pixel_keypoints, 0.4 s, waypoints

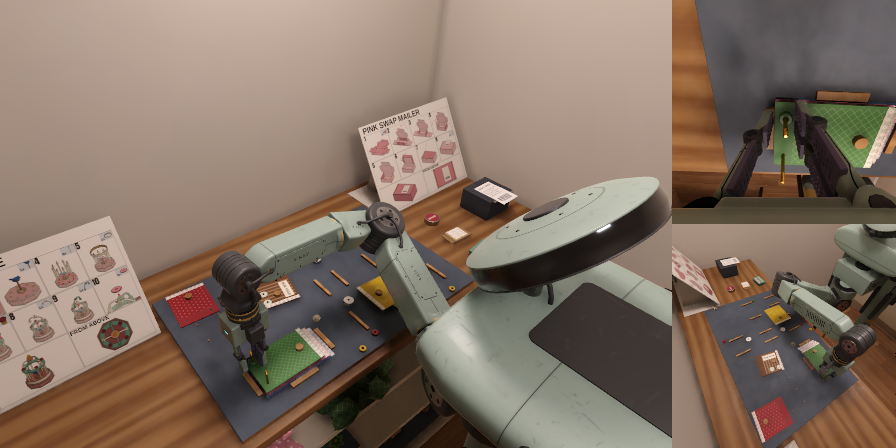R -182 289 972, -1 80 60, 75 -39 53, 26. Base. Camera 1685, 1 -80 -60

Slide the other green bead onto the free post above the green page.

R410617477409684480424668477 B500500500
